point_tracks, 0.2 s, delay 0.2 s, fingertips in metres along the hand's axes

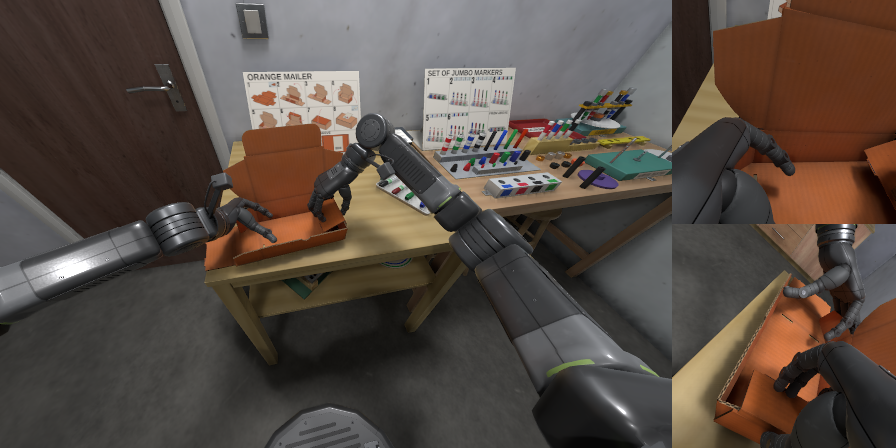R -10 -27 589, 0 68 73, -96 21 -19, 40, tips 15 19 125, 24 73 125, 6 75 124, -10 41 60, -21 40 54. L -173 -9 575, 65 28 71, 47 59 -66, 96, tips 16 36 106, 21 -65 126, 6 -130 118, -15 -131 111, -36 -119 90. Base. Head -12 36. Camera 1266, 3 -70 -72
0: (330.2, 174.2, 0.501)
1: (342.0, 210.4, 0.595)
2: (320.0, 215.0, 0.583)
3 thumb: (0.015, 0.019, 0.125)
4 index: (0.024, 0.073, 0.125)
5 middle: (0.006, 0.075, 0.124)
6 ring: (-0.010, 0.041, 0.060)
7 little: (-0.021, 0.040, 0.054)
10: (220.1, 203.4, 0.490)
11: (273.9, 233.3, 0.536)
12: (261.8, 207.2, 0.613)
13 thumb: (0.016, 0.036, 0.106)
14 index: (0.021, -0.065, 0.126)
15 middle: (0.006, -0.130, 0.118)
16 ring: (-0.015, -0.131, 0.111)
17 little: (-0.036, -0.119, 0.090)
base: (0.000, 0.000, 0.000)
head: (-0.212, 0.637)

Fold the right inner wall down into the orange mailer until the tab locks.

0: (330.1, 175.7, 0.505)
1: (339.6, 211.9, 0.597)
2: (323.8, 215.3, 0.589)
3 thumb: (0.018, 0.048, 0.116)
4 index: (0.023, 0.061, 0.123)
5 middle: (0.005, 0.064, 0.121)
6 ring: (-0.010, 0.042, 0.059)
7 little: (-0.021, 0.041, 0.054)
10: (217.8, 203.5, 0.492)
11: (273.3, 231.2, 0.529)
12: (262.4, 207.1, 0.612)
13 thumb: (0.015, 0.036, 0.106)
15 middle: (0.009, -0.127, 0.120)
16 ring: (-0.015, -0.129, 0.112)
head: (-0.211, 0.637)
